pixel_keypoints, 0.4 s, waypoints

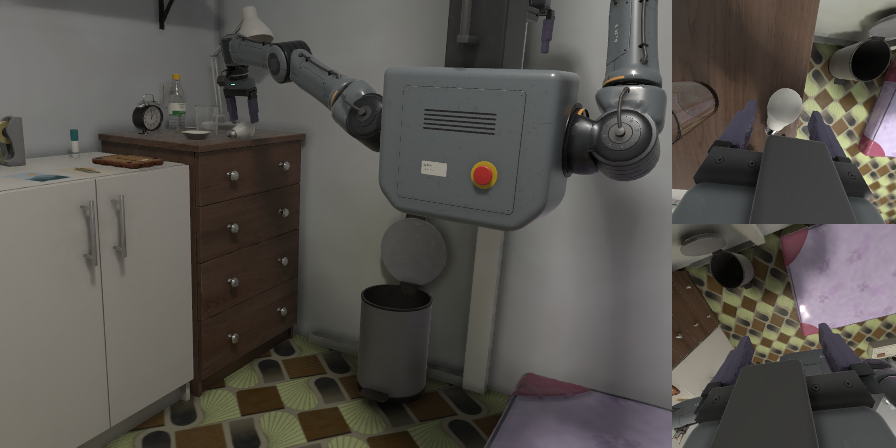R 444 -419 1402, -4 97 24, 82 17 -55, 94. L -287 -331 1836, 8 91 41, 83 17 -53, 75. Base. Camera 984, 4 -97 -24

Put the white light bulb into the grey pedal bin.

L403304509420363508398360509 B500500500
